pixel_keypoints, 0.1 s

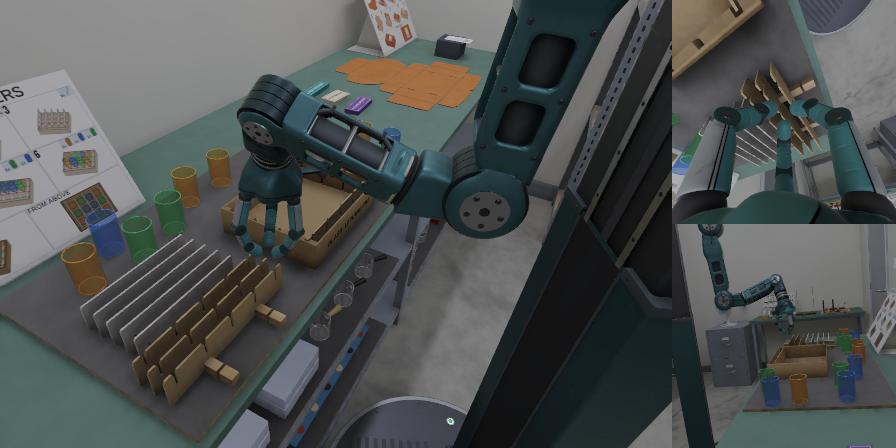R -108 33 679, -13 87 48, 5 49 -87, 18, tips 0 -17 152, 15 9 152, -15 9 153. Base. Camera 569, 5 -79 -61

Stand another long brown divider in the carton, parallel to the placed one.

R412450443412547451408572441t500500500i500501500m500500500 B500500500
